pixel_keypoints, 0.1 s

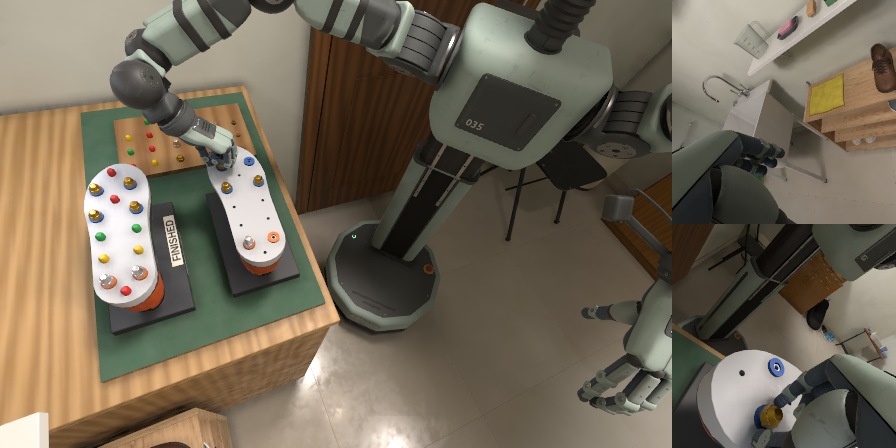R -234 -125 683, -16 52 84, 99 4 16, 14, tips 13 21 105, 12 58 105, 5 36 62, -8 34 55. L 291 146 386, -15 52 84, 38 -76 53, 81, tips 13 10 103, 18 -89 104, 3 -89 105, -11 -90 102. Base. Camera 737, 15 -52 -84

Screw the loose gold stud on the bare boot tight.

R376338499378409497391404503t500505500i500494500m500500500r500500500 L858649500751630500753757500 B500500500
